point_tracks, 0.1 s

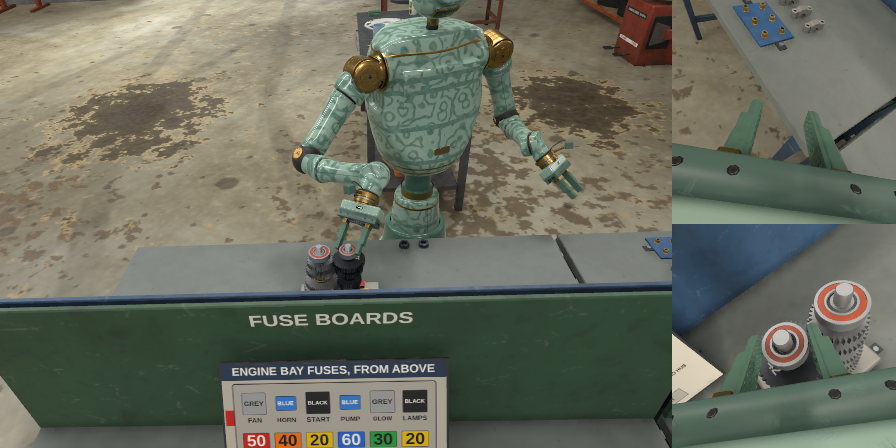R 32 62 1254, -35 91 -21, -88 -24 42, 47. L 780 -106 1563, 64 76 -11, -66 46 -60, 45. Base. Camera 1018, -5 -80 -60
0: (362.7, 205.3, 1.279)
1: (359.0, 250.2, 1.240)
2: (336.1, 243.6, 1.268)
10: (549.0, 162.8, 1.576)
11: (570.7, 194.6, 1.544)
12: (577.8, 186.2, 1.582)
base: (0.000, 0.000, 0.000)

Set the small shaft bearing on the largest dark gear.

0: (362.8, 206.6, 1.282)
1: (357.3, 250.9, 1.245)
2: (337.9, 245.3, 1.269)
10: (549.1, 162.8, 1.577)
11: (570.7, 194.5, 1.544)
12: (577.9, 186.2, 1.582)
